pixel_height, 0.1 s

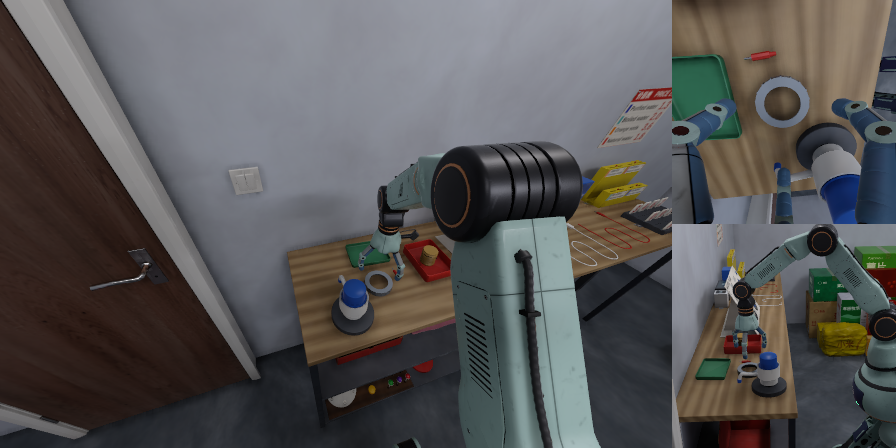R 151 565 499, 0 100 -1, -36 -1 -93, 116, tips 0 -66 146, 57 33 146, -57 33 147. Base. Camera 677, 0 62 78, 100 0 0

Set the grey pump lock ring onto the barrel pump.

R380270074501501500499t500500500i500500500m500500500 B500500500
